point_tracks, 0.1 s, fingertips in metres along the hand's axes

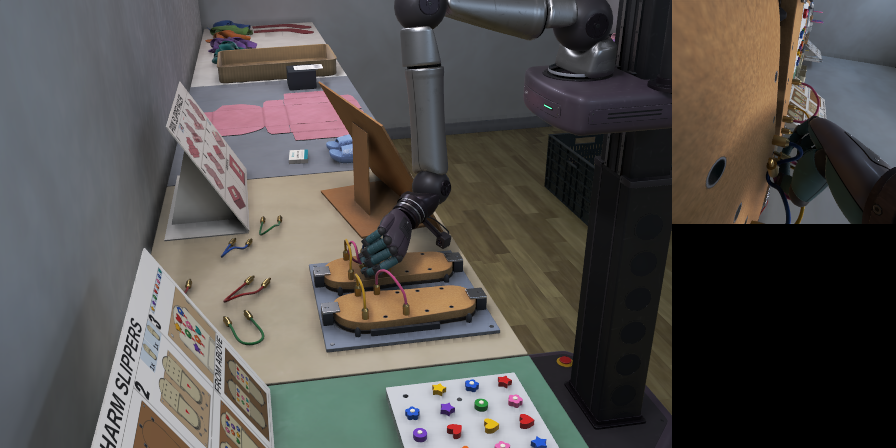R 42 88 1343, -83 55 8, 12 32 -94, 0, tips 15 36 105, 19 55 108, 7 46 62, -10 43 56, -22 42 51. Base. Camera 689, -4 -91 -42
0: (410.6, 234.7, 1.333)
1: (356.5, 267.7, 1.352)
2: (358.1, 271.8, 1.333)
3 thumb: (0.015, 0.036, 0.105)
4 index: (0.019, 0.055, 0.108)
5 middle: (0.007, 0.046, 0.062)
6 ring: (-0.010, 0.043, 0.056)
7 little: (-0.022, 0.042, 0.051)
base: (0.000, 0.000, 0.000)

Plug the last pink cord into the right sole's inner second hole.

0: (410.6, 236.3, 1.335)
1: (356.5, 269.2, 1.354)
2: (358.1, 273.3, 1.335)
3 thumb: (0.020, 0.052, 0.097)
4 index: (0.022, 0.040, 0.098)
6 ring: (-0.011, 0.043, 0.056)
